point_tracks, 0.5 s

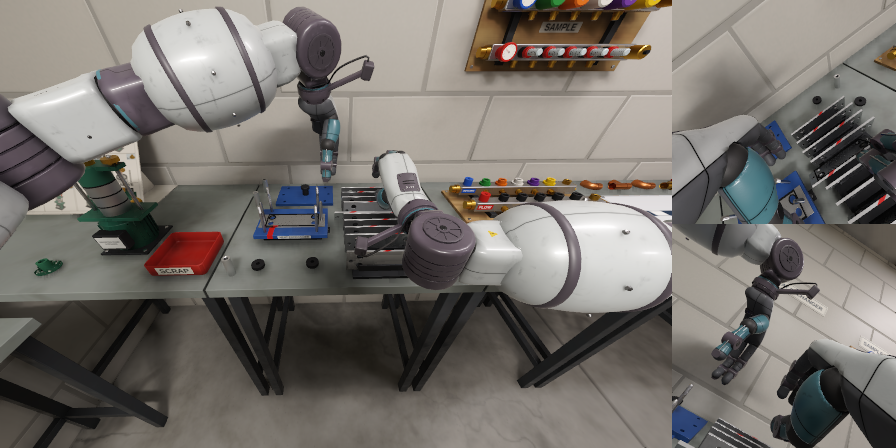R 103 -95 523, -6 -8 99, -1 -100 -8, 26, tips 21 35 153, 29 81 155, 6 81 154. L -20 -133 560, -1 94 34, -4 34 -94, 88, tips 21 -4 153, 30 -113 155, 6 -112 155. Base. Head -1 37. Camera 1230, 0 -79 -61
0: (396.2, 175.6, 0.404)
1: (379.0, 192.2, 0.525)
2: (379.2, 172.3, 0.522)
3: (0.021, 0.035, 0.153)
4: (0.029, 0.081, 0.155)
5: (0.006, 0.081, 0.154)
10: (327.1, 116.9, 0.520)
11: (325.5, 172.4, 0.510)
12: (328.6, 167.5, 0.611)
13: (0.021, -0.004, 0.153)
14: (0.030, -0.113, 0.155)
15: (0.006, -0.112, 0.155)
base: (0.000, 0.000, 0.000)
head: (-0.025, 0.654)

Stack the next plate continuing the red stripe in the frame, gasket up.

0: (437.2, 172.0, 0.432)
1: (410.4, 198.2, 0.548)
2: (409.6, 180.2, 0.553)
4: (0.029, 0.080, 0.154)
10: (326.3, 115.7, 0.513)
11: (326.1, 177.0, 0.522)
12: (328.3, 158.0, 0.637)
13: (0.021, 0.012, 0.152)
14: (0.030, -0.128, 0.154)
15: (0.006, -0.129, 0.155)
head: (-0.026, 0.654)
